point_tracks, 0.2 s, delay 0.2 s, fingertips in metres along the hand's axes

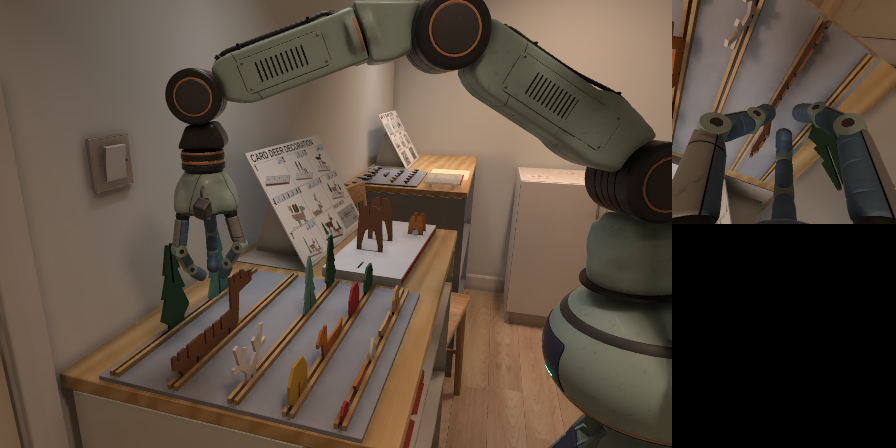R -187 66 724, 0 96 29, -95 -9 30, 21, tips 0 -18 146, 16 9 147, -16 9 146. Base. Camera 422, 0 -96 -29
0: (204.8, 189.3, 0.690)
1: (223.1, 268.5, 0.718)
2: (199.6, 265.4, 0.730)
3 thumb: (0.000, -0.018, 0.146)
4 index: (0.016, 0.009, 0.147)
5 middle: (-0.016, 0.009, 0.146)
base: (0.000, 0.000, 0.000)

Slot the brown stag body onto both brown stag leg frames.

0: (198.6, 196.8, 0.684)
1: (217.2, 276.3, 0.712)
2: (193.7, 273.0, 0.725)
4 index: (0.015, 0.009, 0.147)
